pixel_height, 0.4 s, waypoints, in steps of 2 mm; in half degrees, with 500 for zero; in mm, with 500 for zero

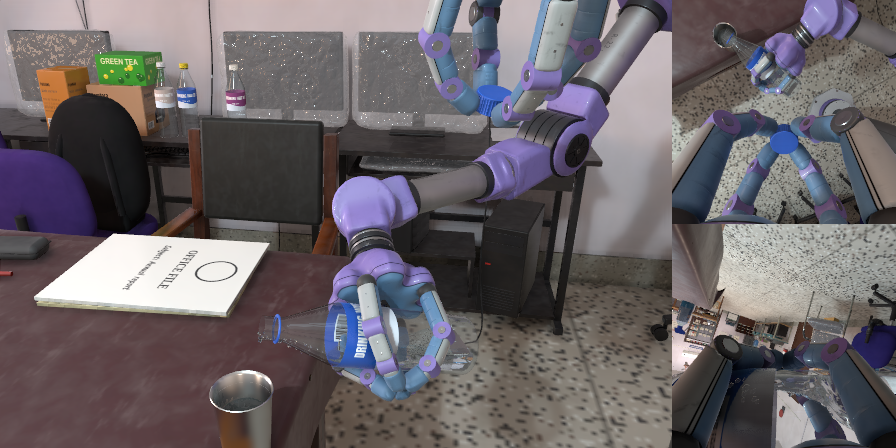R 66 426 524, 11 45 -89, 92 -39 -8, 8, tips 0 -12 170, 10 -1 169, -2 15 168, -12 2 167. L 138 98 507, -8 96 26, -11 -27 96, 27, tips 0 24 177, 23 -1 177, -1 -22 177, -23 -1 177. Camera 1307, 0 39 92, 100 1 0

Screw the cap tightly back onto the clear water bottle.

R408369456495495532492t500509495i483501490m502488494r513499493 L495096604500500500485t499492496i485499492m502514492r512500494
